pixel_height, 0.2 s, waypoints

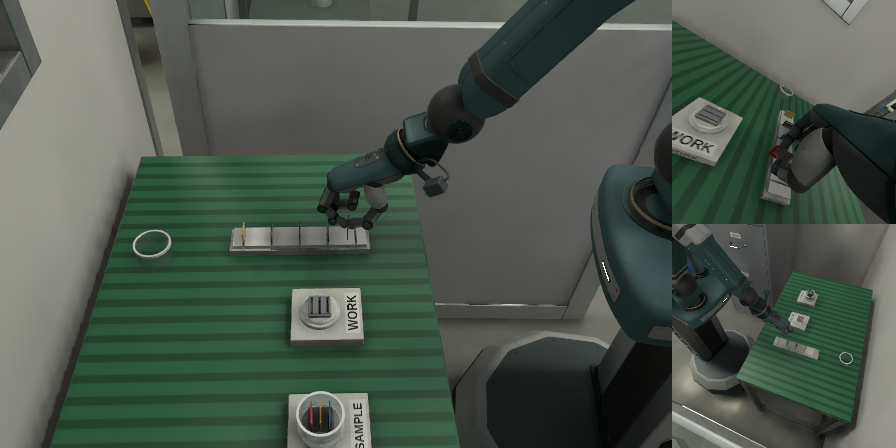R 20 645 632, -13 98 -14, -98 -10 20, 0, tips 18 38 106, 19 51 107, 7 44 63. Base. Camera 713, 1 71 70, 100 -1 0

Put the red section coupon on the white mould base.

R330252069494495503501t501503498i501497498m500500500
